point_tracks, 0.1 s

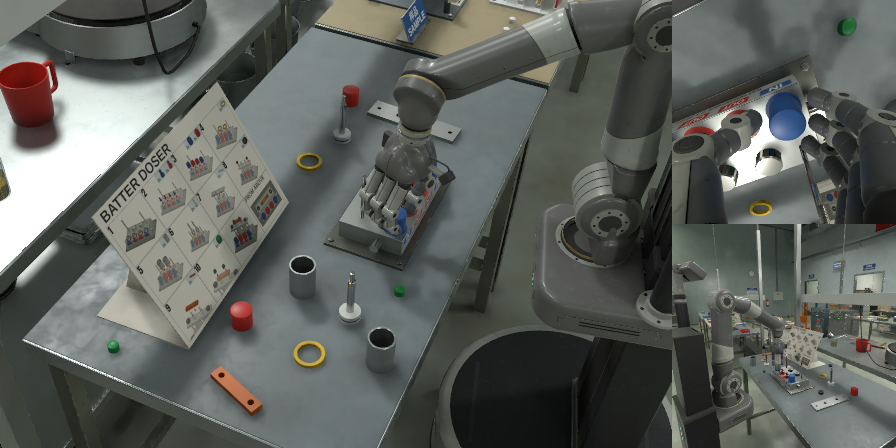R 120 -24 1636, -11 76 64, -74 37 -56, 51, tips 0 -36 176, 30 32 178, 0 38 179, -30 33 178. Base. Camera 2017, 3 -72 -69
0: (407.1, 160.5, 1.559)
1: (409.6, 204.0, 1.656)
2: (384.1, 217.2, 1.616)
3: (0.000, -0.036, 0.176)
4: (0.030, 0.032, 0.178)
5: (0.000, 0.038, 0.179)
6: (-0.030, 0.033, 0.178)
base: (0.000, 0.000, 0.000)

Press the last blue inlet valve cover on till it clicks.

0: (407.1, 160.5, 1.559)
1: (409.5, 204.1, 1.656)
2: (384.2, 217.1, 1.616)
3: (0.000, -0.038, 0.176)
4: (0.030, 0.035, 0.178)
5: (0.000, 0.036, 0.178)
6: (-0.030, 0.035, 0.178)
